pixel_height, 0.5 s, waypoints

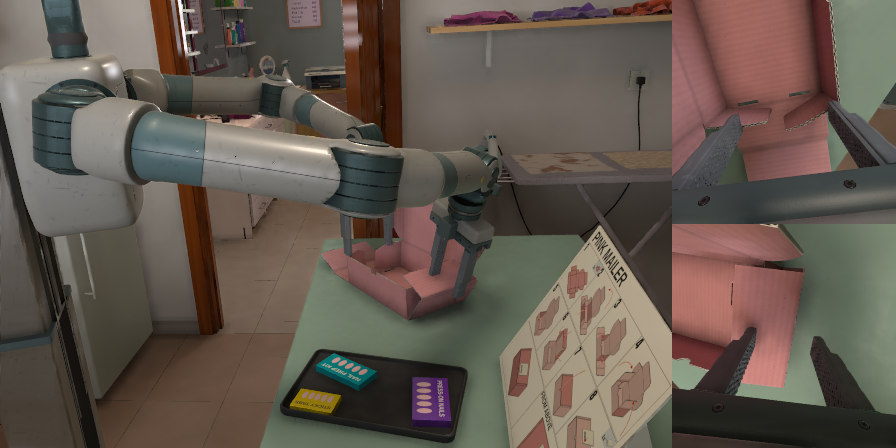R 200 523 1101, -15 96 24, 49 28 -82, 66. L 50 527 1332, 0 100 -1, -88 0 -48, 103. Base. Camera 610, -2 33 94, 100 6 0

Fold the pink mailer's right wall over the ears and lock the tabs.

R430274080497501498492 L368249070500500500501 B500500500
